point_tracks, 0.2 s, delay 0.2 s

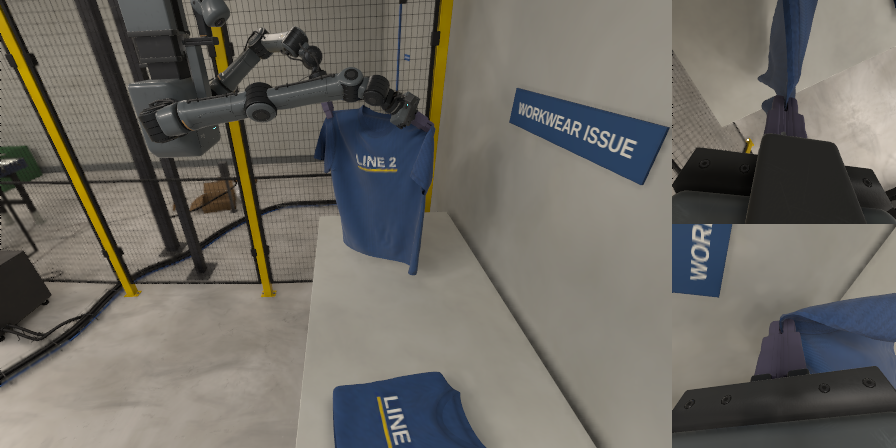R 296 -314 1033, 85 40 35, -38 91 -14, 3. L -21 -422 1240, 32 90 29, -58 43 -70, 3. Base. Camera 1713, -5 -87 -49
0: (398.0, 105.6, 0.991)
1: (428.2, 122.4, 1.035)
2: (425.8, 128.5, 1.032)
10: (319.1, 81.7, 1.205)
11: (327.8, 114.3, 1.232)
12: (331.2, 113.2, 1.248)
base: (0.000, 0.000, 0.000)

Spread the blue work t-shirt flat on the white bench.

0: (398.0, 105.6, 0.993)
1: (428.0, 122.7, 1.036)
2: (425.9, 128.1, 1.034)
10: (319.2, 81.5, 1.206)
11: (328.0, 114.0, 1.233)
12: (331.1, 113.0, 1.248)
base: (0.000, 0.000, 0.165)
